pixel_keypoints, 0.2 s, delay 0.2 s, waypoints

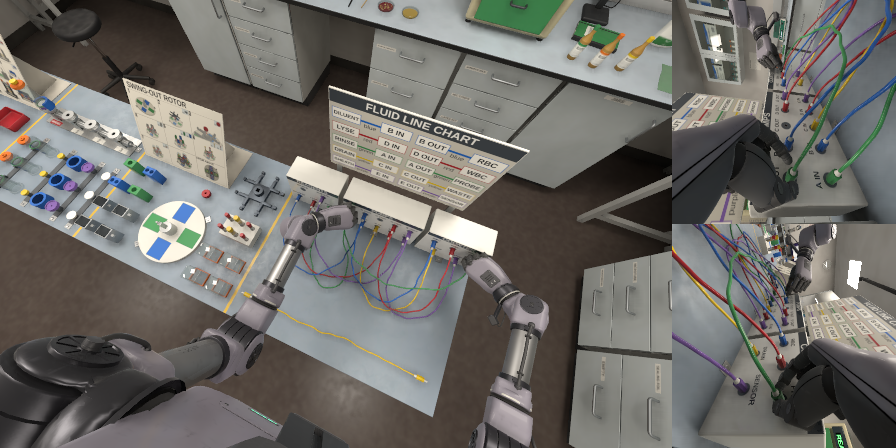R 435 116 816, 25 -35 90, -81 -58 -1, 1, tips 14 35 124, 21 57 125, 5 46 63, -12 44 56, -28 40 51. L 42 -38 872, 30 -39 87, -95 -11 28, 11, tips 15 -28 124, 22 -65 125, 5 -43 74, -11 -40 66, -27 -38 59. Base. Camera 926, 0 -36 -93

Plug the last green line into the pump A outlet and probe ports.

R644587484638559485631550485t500498500i500501501m500500500r500500500l501499502 L496514462502490468513492464t499500500i501499500m500500499r500500499l500500500 B500500500
